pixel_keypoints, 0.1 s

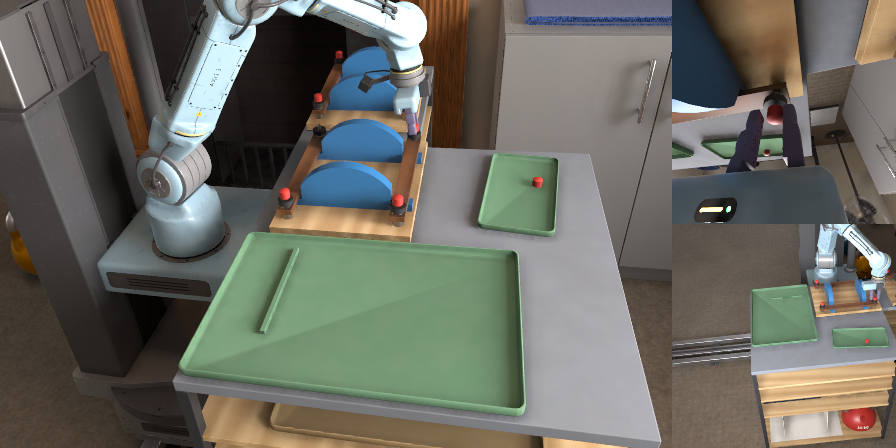R 159 -209 1277, 19 81 55, 20 -58 79, 24. Base. Camera 654, -6 -81 -58

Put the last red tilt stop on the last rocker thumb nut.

R569254494 B500500500
